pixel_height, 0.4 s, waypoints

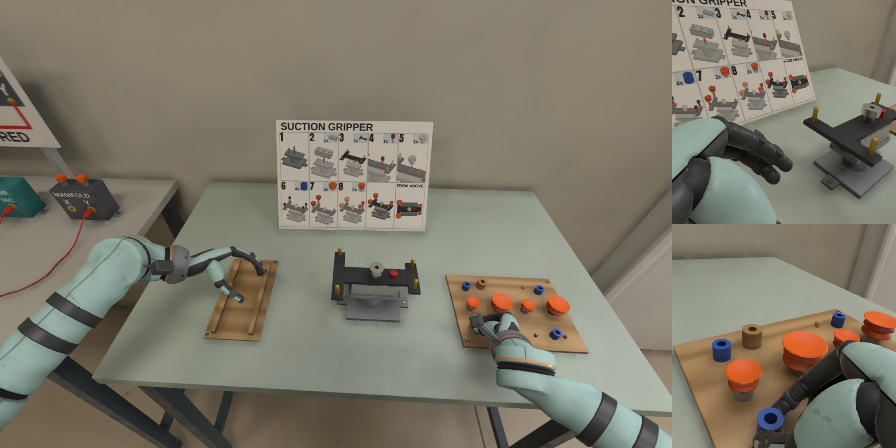R 301 605 341, -32 79 52, 85 0 52, 5, tips 13 28 104, 13 54 105, 6 37 60. L -163 475 351, 70 65 -30, -39 0 -92, 55, tips 12 -6 105, 18 -73 106, 3 -73 106. Base. Camera 627, 0 68 73, 100 0 0

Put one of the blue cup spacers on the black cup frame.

R477313054500497500495t500503499i500497499m500500500 L249282151t500500500i500500500m500500500 B500500500
